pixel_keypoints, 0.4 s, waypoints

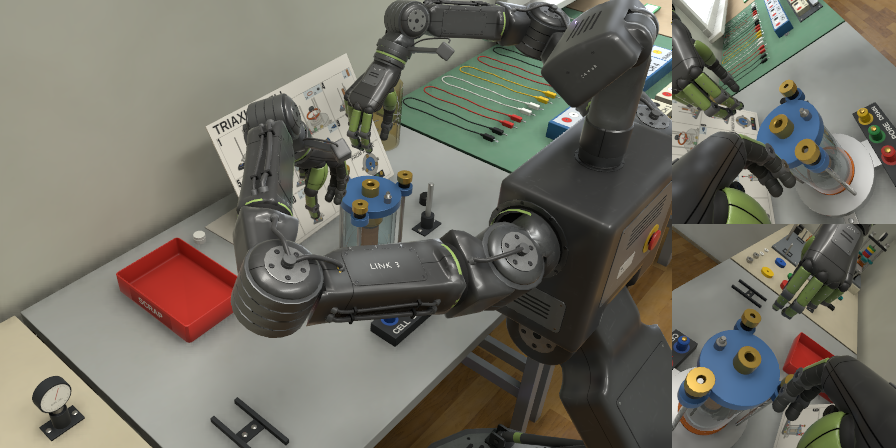R 72 -157 1350, 3 80 60, -68 45 -58, 38, tips 15 20 125, 23 73 125, 6 74 125, -10 40 66, -22 39 60. L -19 -34 1203, 0 81 59, -54 49 -68, 38, tips 15 -20 124, 24 -73 125, 6 -74 126, -9 -40 66, -21 -39 59. Base. Camera 965, 1 -79 -62

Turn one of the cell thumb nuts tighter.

R503293461509371470501398457i500500500m500501500r500500499l500500500 L436425498429532498452502501t500500500i501499500m500500500l500500500 B500500500
